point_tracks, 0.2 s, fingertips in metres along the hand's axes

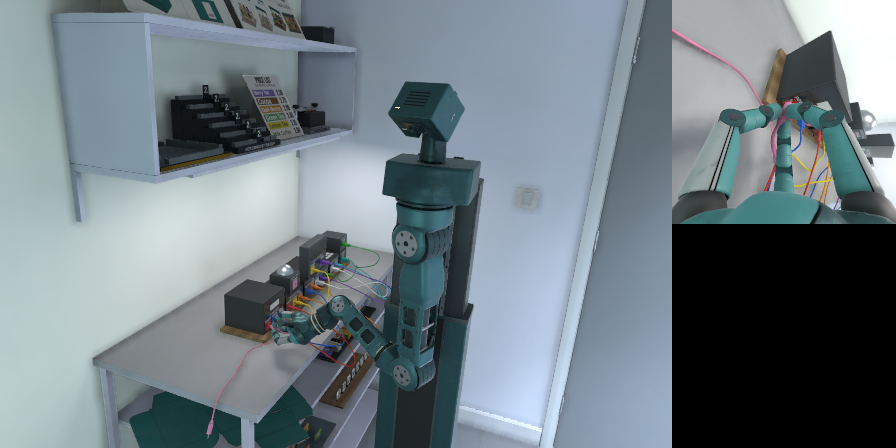R -180 321 1489, -72 15 67, 43 -66 62, 7, tips 0 -12 152, 9 5 151, -11 6 151. Base. Camera 1671, 4 -95 -30
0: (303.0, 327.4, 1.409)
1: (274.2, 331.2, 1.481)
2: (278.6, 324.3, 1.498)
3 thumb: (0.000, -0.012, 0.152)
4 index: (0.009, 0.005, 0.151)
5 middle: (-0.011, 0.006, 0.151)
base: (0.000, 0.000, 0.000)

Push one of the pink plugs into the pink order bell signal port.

0: (303.2, 325.2, 1.405)
1: (274.8, 328.3, 1.480)
2: (278.1, 323.1, 1.492)
3 thumb: (0.000, 0.003, 0.144)
4 index: (-0.010, -0.005, 0.139)
5 middle: (0.008, -0.005, 0.139)
